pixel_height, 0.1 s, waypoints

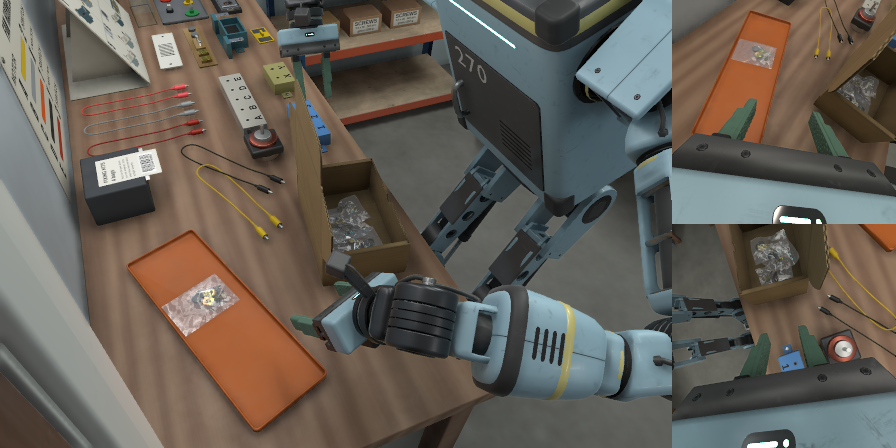R -29 565 881, 14 85 -51, -97 1 -25, 40. L -8 613 416, -53 66 53, 72 2 70, 74. Base. Camera 729, 1 73 68, 100 -2 0

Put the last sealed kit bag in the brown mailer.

R314092164 L267306103500500500500 B500500500
